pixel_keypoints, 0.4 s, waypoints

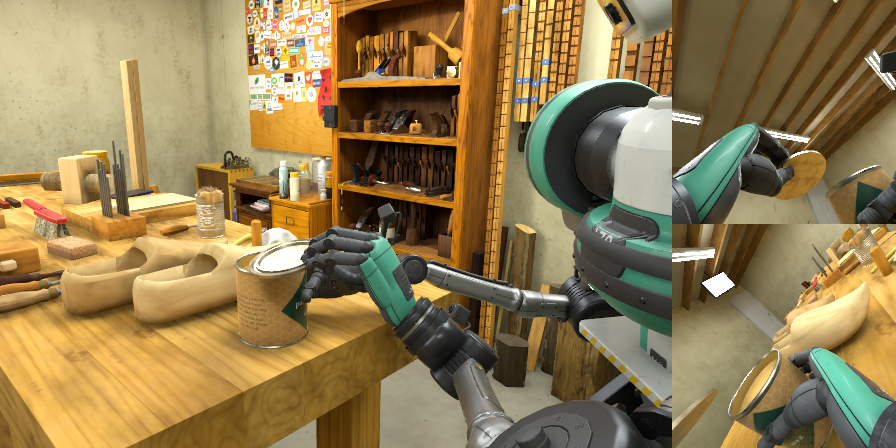R -89 97 783, -69 28 -67, -72 -17 67, 96, tips 15 -16 121, 21 105 124, 4 102 125, -13 101 121, -28 96 106. L -23 42 654, -92 -9 38, 0 97 24, 0, tips 17 -41 123, 21 -55 126, 5 -53 125, -12 -51 121, -28 -51 109. Camera 355, 0 -97 -24

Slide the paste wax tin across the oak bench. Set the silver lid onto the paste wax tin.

R478567443447625435398596432t502520506i500490503m500497500r500498500l500499500 L571564499481558500481536500t501467482i498525488m500511494r500502499l500500500
